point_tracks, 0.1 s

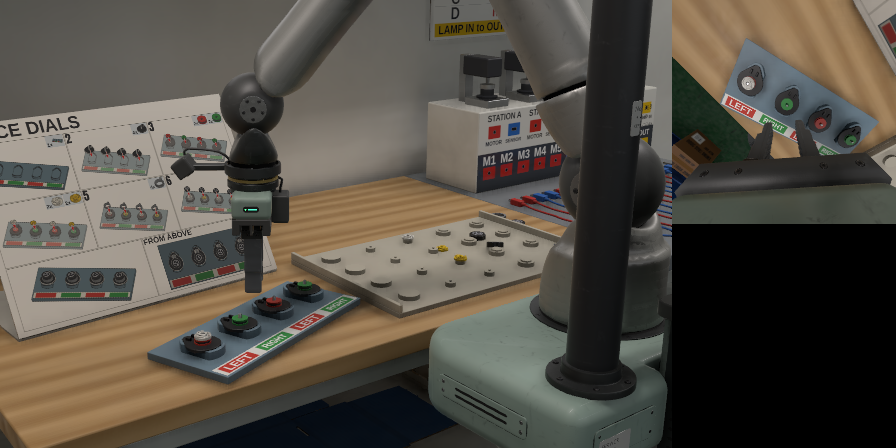R -105 69 1195, -1 96 29, -4 -29 96, 32. Base. Camera 507, 0 -96 -29
0: (252.1, 185.8, 1.160)
1: (252.1, 283.5, 1.170)
2: (254.0, 269.6, 1.220)
base: (0.000, 0.000, 0.000)

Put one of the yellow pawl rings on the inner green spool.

0: (283.9, 174.8, 1.193)
1: (284.3, 269.8, 1.203)
2: (285.2, 256.9, 1.253)
